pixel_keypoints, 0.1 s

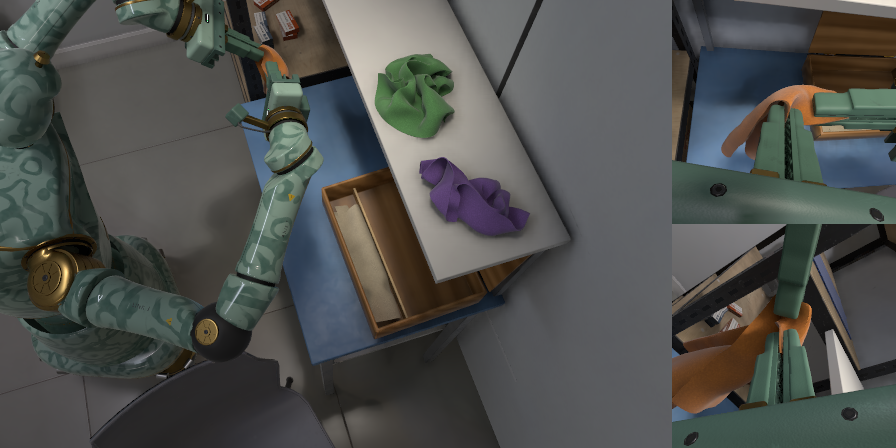R -114 -270 974, -23 -81 53, 24 -58 -78, 2. L -143 -305 978, 77 18 62, 10 91 -39, 3. Base. Camera 1144, 0 -40 -92

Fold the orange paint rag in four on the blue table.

R447343500434277498436265502 L357201500419247501419236499 B500500500
